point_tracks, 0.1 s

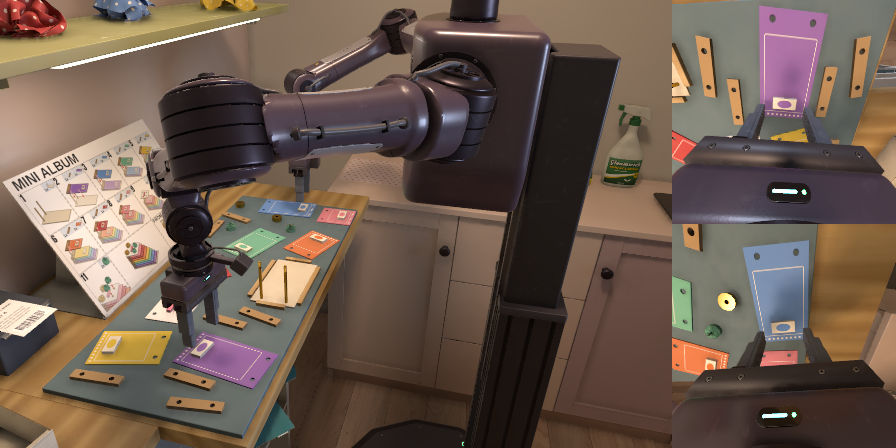R -89 -84 1376, -2 89 45, 18 -44 88, 54. L -228 175 864, -2 89 46, -38 42 -83, 54. Base. Camera 615, 2 -89 -46
0: (301.4, 148.8, 1.321)
1: (298.5, 197.1, 1.343)
2: (305.0, 186.3, 1.408)
10: (192.4, 266.5, 0.809)
11: (186.4, 340.4, 0.833)
12: (212.7, 314.5, 0.895)
base: (0.000, 0.000, 0.000)

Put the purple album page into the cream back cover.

0: (301.5, 148.8, 1.322)
1: (298.5, 197.1, 1.343)
2: (305.1, 186.4, 1.408)
10: (192.5, 267.3, 0.809)
11: (186.5, 341.2, 0.834)
12: (212.8, 315.3, 0.895)
